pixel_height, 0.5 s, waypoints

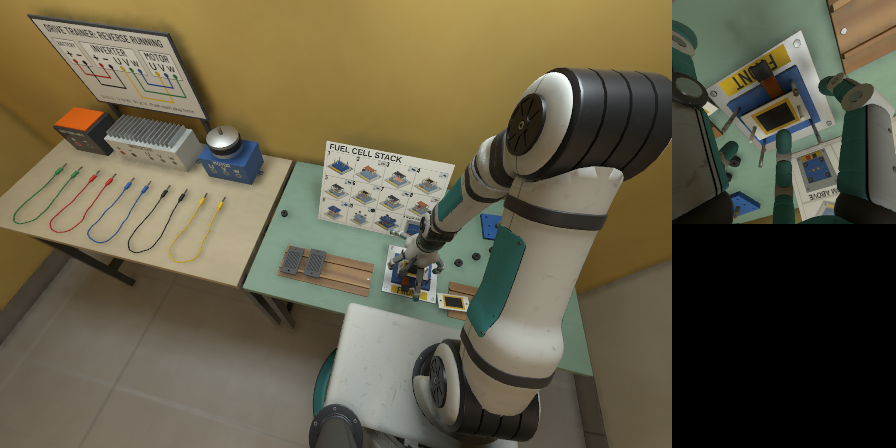R 249 819 347, 1 100 5, 10 -5 99, 144, tips 0 -119 127, 69 -22 147, 69 95 129, 2 -4 136, -68 -22 147. Base. Camera 909, 0 86 51, 100 0 0

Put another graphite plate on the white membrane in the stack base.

R382254126498450500501t500500501i500500500m500500500r500500500l500500500 B500500500
